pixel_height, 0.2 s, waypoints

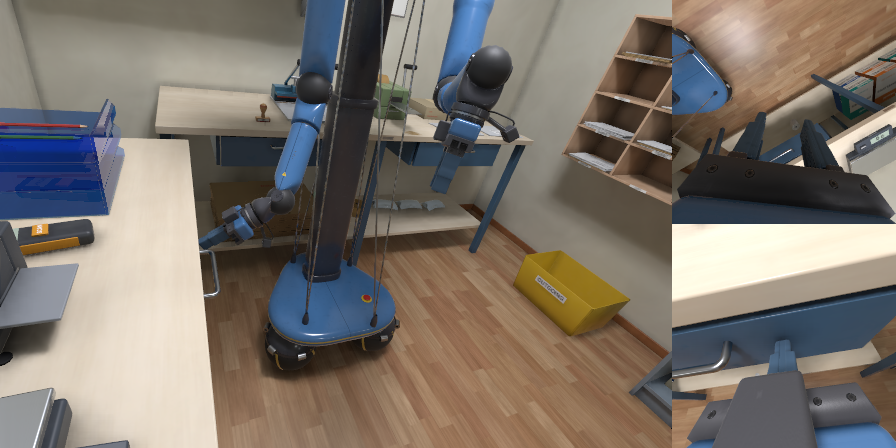R -251 565 735, -79 53 -30, -36 0 93, 0. L 250 261 624, -17 95 -25, -26 -29 -92, 49. Camera 629, 9 52 85, 99 -16 0

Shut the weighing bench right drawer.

R198242064499500503500 L438183368501500500500
